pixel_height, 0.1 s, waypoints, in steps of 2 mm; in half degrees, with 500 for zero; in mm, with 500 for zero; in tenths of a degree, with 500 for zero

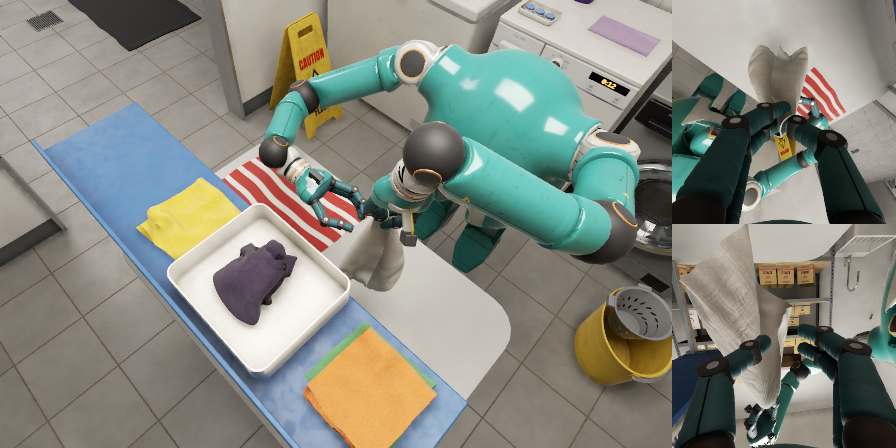R 57 762 517, 76 23 -61, 62 0 78, 29, tips 0 -23 146, 12 23 147, -12 23 147. L 97 591 405, -11 96 26, -99 -11 -1, 0, tips 0 0 145, 12 -1 146, -12 -6 148. Base. Camera 1809, 2 83 55, 100 -2 0

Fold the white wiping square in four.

R355219524500498500501t500500500i500500500m500500500 L384217609500505500500t500471479i500521486m500529482 B500500500
